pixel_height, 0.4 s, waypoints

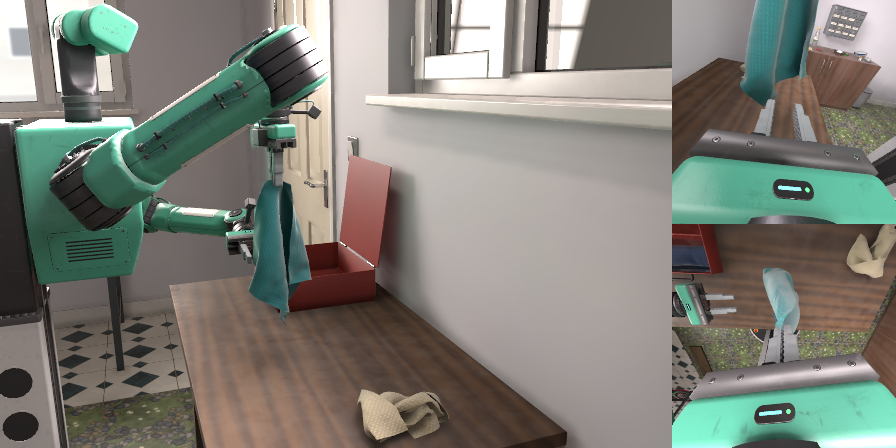R -132 206 1286, 0 100 -1, 52 -1 -85, 2. L -204 422 1430, 33 18 -93, -94 0 -34, 28. Base. Camera 618, 0 23 97, 100 2 0

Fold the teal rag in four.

R275179412500500500498 L255256196502500500500 B500500501
